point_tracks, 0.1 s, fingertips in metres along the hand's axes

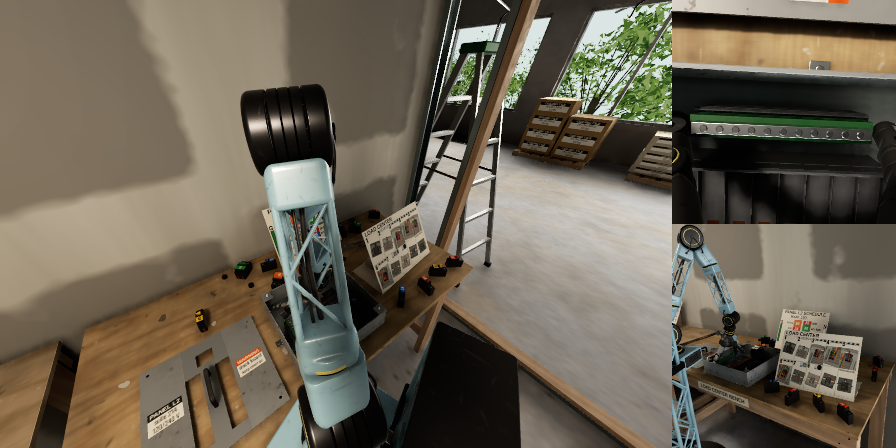R -138 388 801, -27 89 37, -60 -45 66, 152, tips 0 -93 176, 30 125 157, 0 90 178, -30 124 157. Base. Camera 835, 0 -83 -56
0: (303.9, 306.2, 0.757)
1: (309.1, 351.6, 0.744)
2: (285.6, 314.1, 0.857)
3 thumb: (0.000, -0.093, 0.176)
4 index: (0.030, 0.125, 0.157)
5 middle: (0.000, 0.090, 0.178)
6 ring: (-0.030, 0.124, 0.157)
base: (0.000, 0.000, 0.000)

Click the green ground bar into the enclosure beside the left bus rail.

0: (304.0, 306.1, 0.757)
1: (309.1, 351.4, 0.744)
2: (285.6, 314.0, 0.858)
5 middle: (0.000, 0.090, 0.179)
6 ring: (-0.030, 0.125, 0.158)
